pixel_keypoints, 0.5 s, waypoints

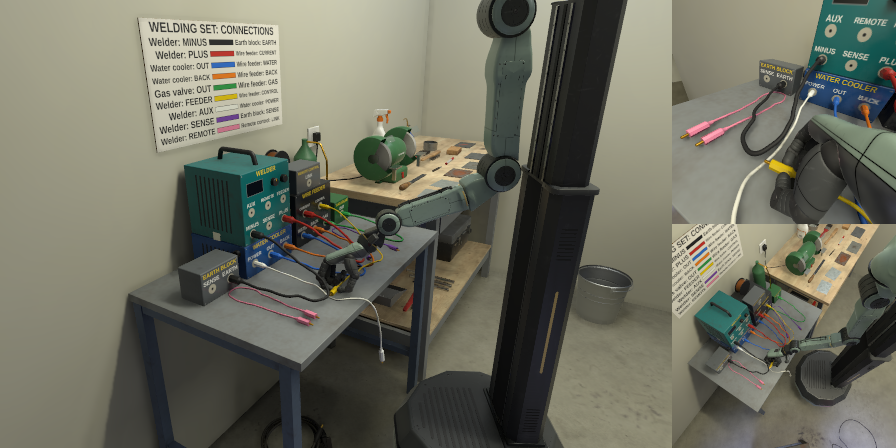R -5 204 1346, -16 99 -6, -93 -13 33, 3, tips 22 39 128, 24 69 130, 8 52 89, -14 49 79. Base. Camera 1480, 0 -93 -37

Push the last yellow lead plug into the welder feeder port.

R504531493499592494495590492t501510497i502489495m500500493r500500493 B500500500
